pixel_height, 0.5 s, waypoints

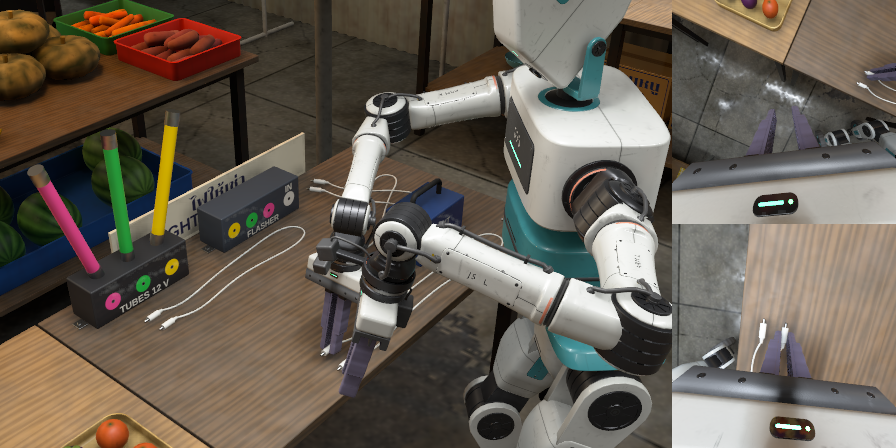R -9 1043 1222, -14 98 -16, -77 0 63, 11. L 21 832 902, -24 97 3, 12 0 99, 30. Base. Camera 1068, 0 54 84, 100 0 0

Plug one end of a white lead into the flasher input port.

R322275071500556500489 L350376236 B500500500
